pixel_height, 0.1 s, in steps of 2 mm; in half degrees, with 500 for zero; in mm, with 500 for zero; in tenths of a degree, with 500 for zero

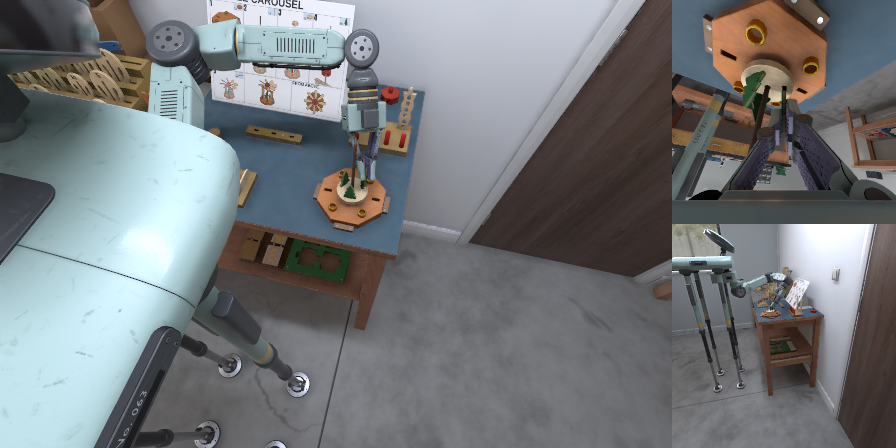R 68 597 490, 7 79 -61, 96 11 25, 4. Base. Camera 1541, 0 86 51, 100 0 0

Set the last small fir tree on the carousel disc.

R364173469501499501496 B500500500
